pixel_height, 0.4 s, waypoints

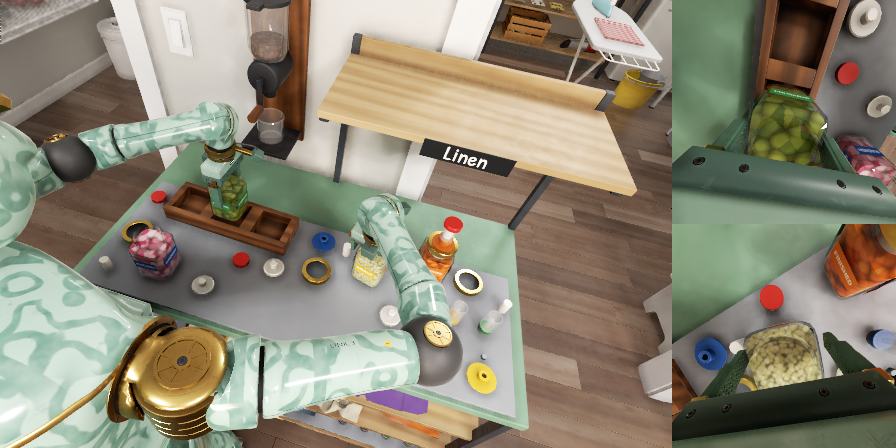R 174 720 527, 14 96 22, 85 0 -53, 104. L -205 672 665, 0 100 0, -31 0 -95, 80. Base. Camera 802, 8 75 65, 99 -11 0

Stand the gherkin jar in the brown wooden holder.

R373255082 L228198103500501500490 B500500500
